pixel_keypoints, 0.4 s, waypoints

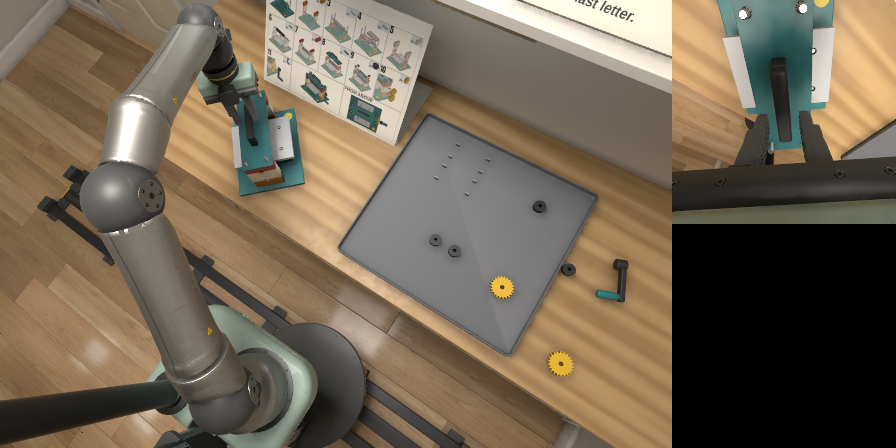R -201 -238 922, 17 47 87, 98 -18 -9, 30. Base. Camera 958, -14 -29 -95

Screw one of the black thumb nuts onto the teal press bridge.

R398261398410336411433324413 B500500500
